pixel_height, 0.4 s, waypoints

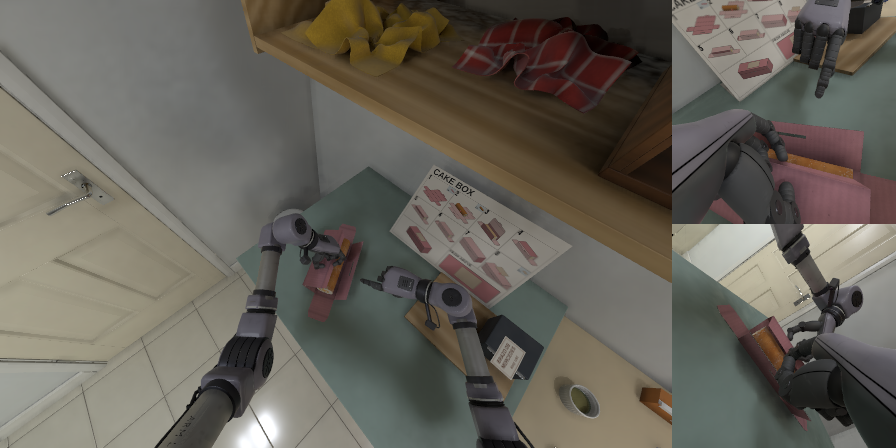R 147 713 232, -25 87 43, -92 -35 18, 0, tips 32 78 94, 26 110 122, 5 40 64, -11 37 59, -27 36 55. L -26 713 290, -4 96 -27, -91 -14 -38, 13, tips 15 -27 108, 23 -66 110, 5 -44 74, -11 -40 66, -27 -38 60. Base. Head 0 57. Camera 786, 0 84 54, 100 0 0

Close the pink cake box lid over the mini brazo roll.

R380281071507495499500t500500500i500500500m500499501r500500500l500499500 L327264079503500492499t501500501i500501500m500500500r500500500l500500499 B500500500 E500500
